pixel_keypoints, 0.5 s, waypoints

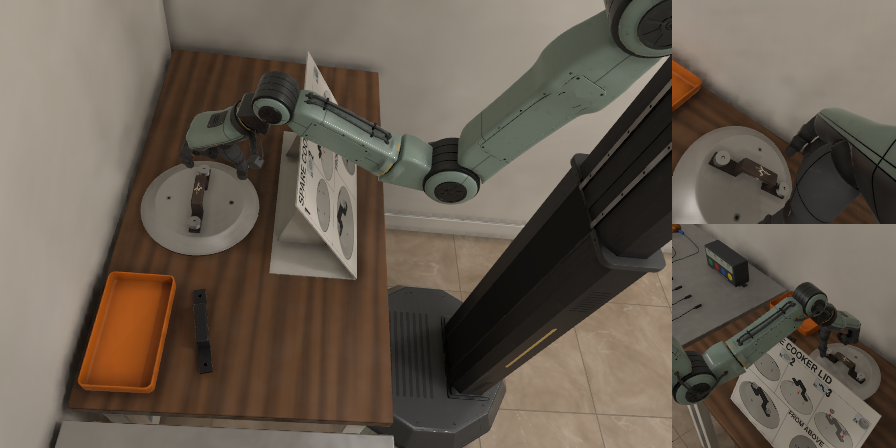R -249 -116 1055, -11 46 88, -98 -22 0, 62, tips 19 1 149, 20 111 150, 8 53 90, -14 48 80. Base. Camera 1862, 13 -54 -83

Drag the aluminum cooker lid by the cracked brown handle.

R362361507387434494357398516t500499500i500500500m500500500r500501500 B500500500
